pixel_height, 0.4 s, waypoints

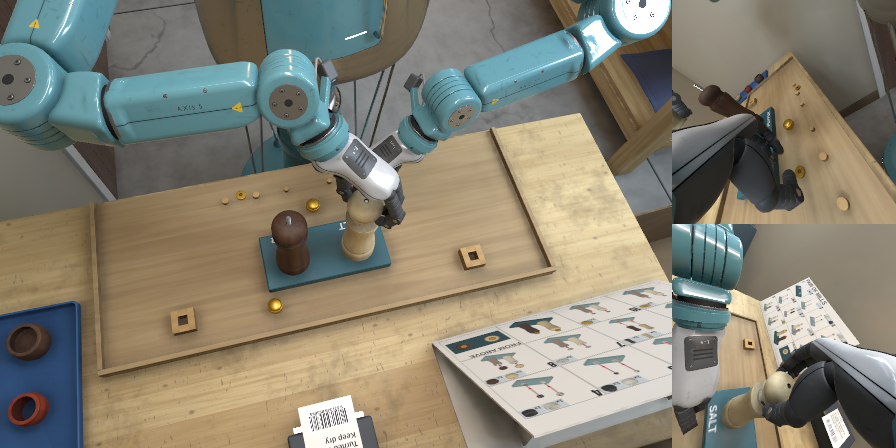R 66 631 313, 3 100 -3, 86 -4 -51, 40, tips 15 18 124, 24 73 125, 6 74 126. L 86 771 416, -1 100 -1, 87 2 49, 16, tips 17 -25 106, 17 -69 107, 6 -43 74. Base. Camera 819, 3 91 41, 100 -4 0

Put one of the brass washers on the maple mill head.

R364208174500500500485t500511498i499496499m500493498 L366194024501501500499t500501500i500499500m500500500 B500500500
